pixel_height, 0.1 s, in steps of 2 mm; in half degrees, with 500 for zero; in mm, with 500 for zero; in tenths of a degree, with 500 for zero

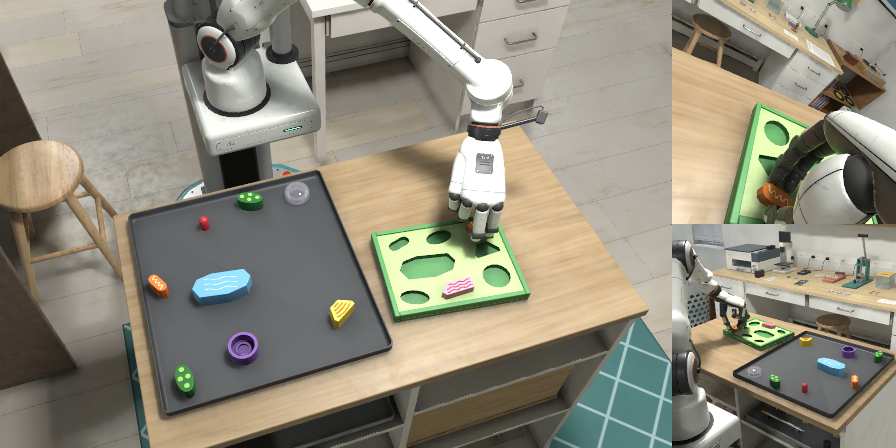R 309 1130 890, 0 100 0, -10 0 -99, 26, tips 22 43 177, 34 90 178, 9 90 179, -14 60 80, -31 59 73. Base. Camera 2040, 0 79 62, 100 0 0

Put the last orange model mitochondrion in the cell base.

R478222455500500500501t500499500i500499500m500500500r500499504l500498503 B500500500
